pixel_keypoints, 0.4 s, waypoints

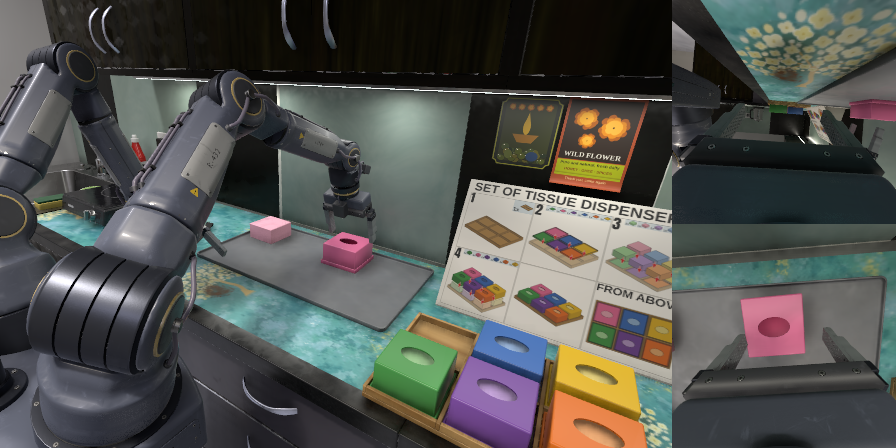R 41 22 956, 13 80 58, 85 21 -48, 110. L -312 83 845, 73 63 -27, 54 -28 79, 110. Base. Camera 462, 3 -93 -36

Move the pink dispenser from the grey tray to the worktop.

R506449521491499518532514520 L335503500 B500500500
